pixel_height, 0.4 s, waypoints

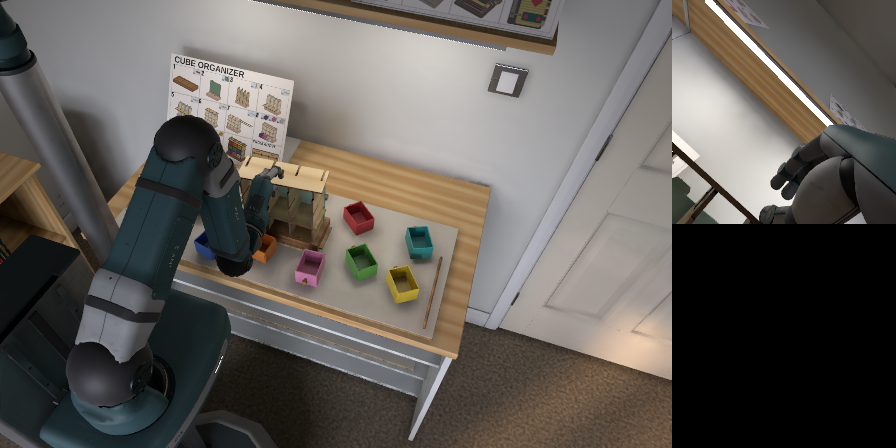R -125 841 842, 32 44 84, 15 -90 41, 18, tips 15 30 124, 21 63 126, 4 63 126. Base. Camera 1108, 2 76 65, 100 -3 0

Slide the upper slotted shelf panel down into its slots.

R274183259516500496501t500500500i500500500m500500500 B500500500
